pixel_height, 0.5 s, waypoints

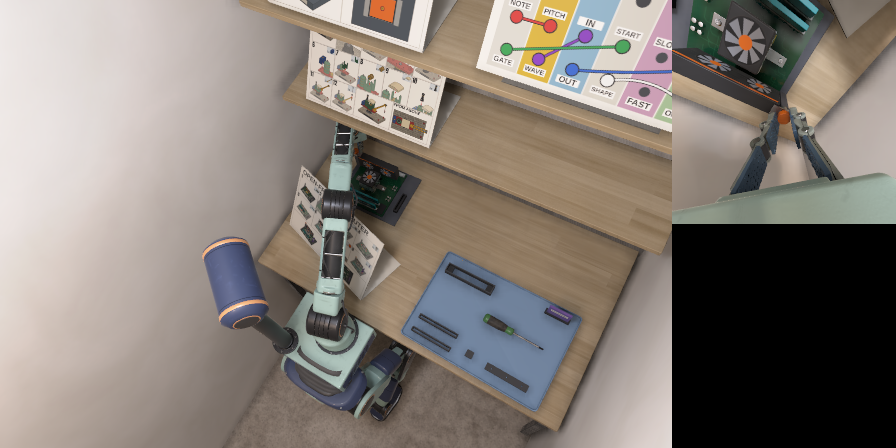R -257 1680 1088, -6 98 18, -97 -1 -24, 21. Base. Camera 1800, -18 89 42, 98 19 0

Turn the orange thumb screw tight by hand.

R354148121500501500512 B500500500
